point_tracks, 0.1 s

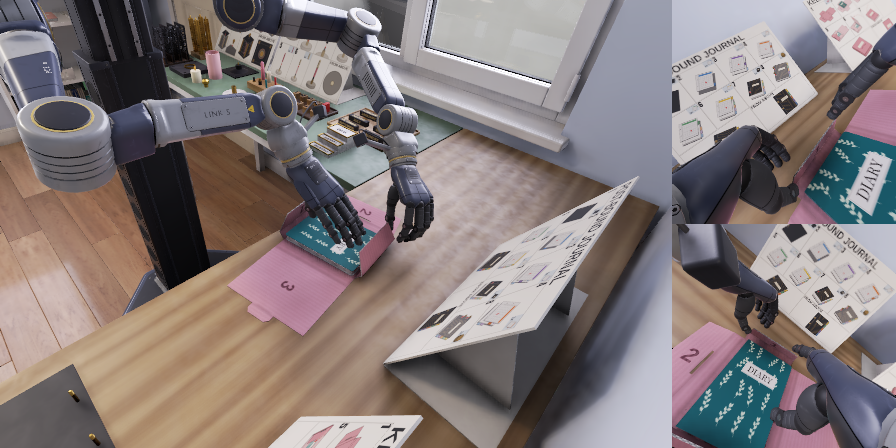R -27 -13 769, -8 67 74, 80 49 -36, 96, tips 13 24 124, 25 135 106, 5 142 112, -16 136 106, -36 119 90. L 130 15 808, -19 88 43, -44 -46 77, 32, tips 15 -23 124, 21 -70 125, 4 -70 125, -12 -71 122, -28 -73 109. Base. Camera 1324, 5 -76 -64
0: (325.5, 171.2, 0.681)
1: (300.1, 203.3, 0.790)
2: (344.8, 230.7, 0.749)
3: (0.013, 0.024, 0.124)
4: (0.025, 0.135, 0.106)
5: (0.005, 0.142, 0.112)
6: (-0.016, 0.136, 0.106)
7: (-0.036, 0.119, 0.090)
10: (410.9, 177.5, 0.757)
11: (389.0, 224.3, 0.828)
12: (402.5, 235.8, 0.789)
13: (0.015, -0.023, 0.124)
14: (0.021, -0.070, 0.125)
15: (0.004, -0.070, 0.125)
16: (-0.012, -0.071, 0.122)
17: (-0.028, -0.073, 0.109)
base: (0.000, 0.000, 0.000)

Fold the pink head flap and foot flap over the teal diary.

0: (325.6, 171.6, 0.681)
1: (300.1, 203.6, 0.790)
2: (344.8, 231.0, 0.749)
3: (0.012, 0.023, 0.124)
4: (0.025, 0.136, 0.107)
6: (-0.017, 0.136, 0.107)
10: (411.0, 177.9, 0.756)
11: (389.2, 224.9, 0.827)
12: (402.4, 236.1, 0.788)
13: (0.015, -0.025, 0.124)
17: (-0.028, -0.072, 0.110)
